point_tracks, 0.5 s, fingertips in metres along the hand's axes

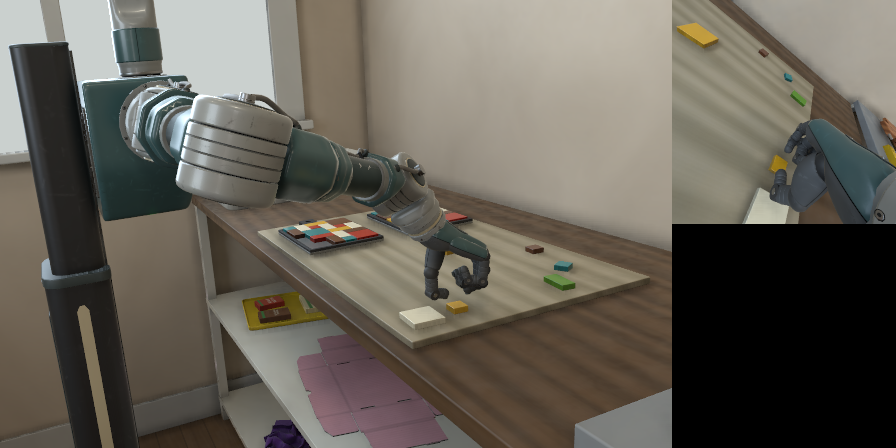R 185 114 970, 6 96 26, 93 -15 32, 15, tips 17 26 107, 17 68 108, 7 44 74, -10 40 66, -21 39 59. Base. Camera 400, -7 -96 -25
0: (454.7, 222.2, 0.938)
1: (446.0, 299.7, 0.964)
2: (465.7, 295.4, 0.975)
3 thumb: (0.017, 0.026, 0.107)
4 index: (0.017, 0.068, 0.108)
5 middle: (0.007, 0.044, 0.074)
6 ring: (-0.010, 0.040, 0.066)
7 little: (-0.021, 0.039, 0.059)
base: (0.000, 0.000, 0.000)

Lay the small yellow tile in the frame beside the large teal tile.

0: (455.4, 224.3, 0.937)
1: (447.5, 302.0, 0.962)
2: (467.2, 297.6, 0.973)
5 middle: (0.007, 0.044, 0.075)
6 ring: (-0.010, 0.040, 0.065)
